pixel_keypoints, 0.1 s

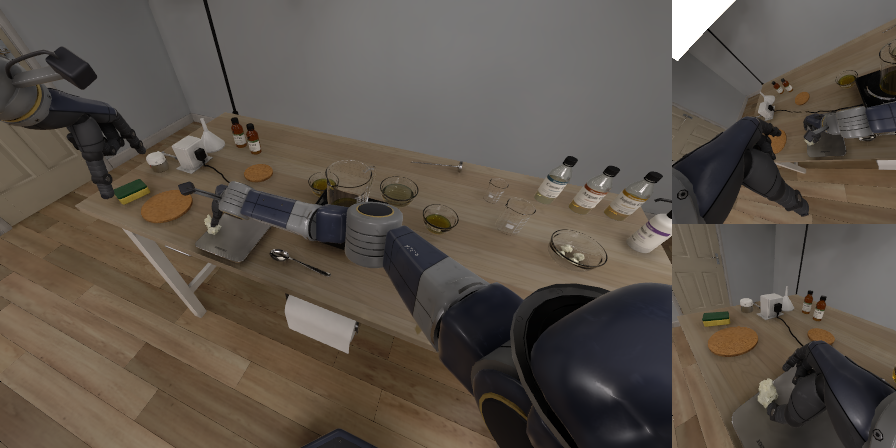R -342 -30 771, -54 55 64, -12 -80 59, 35, tips 15 13 124, 15 81 126, 6 44 74, -10 40 66, -22 39 60. L -343 -92 439, 1 68 73, 7 73 -68, 72, tips 15 12 123, 15 -106 124, 6 -44 74, -10 -40 66, -21 -39 60. Camera 631, 0 -69 -72

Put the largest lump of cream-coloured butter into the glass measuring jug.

R389450514376498516379480509t501505500i500495500m500500500r500500500l500500500 L236299500275441500301391500t500500500i500500500m500500501r500499500l499500500
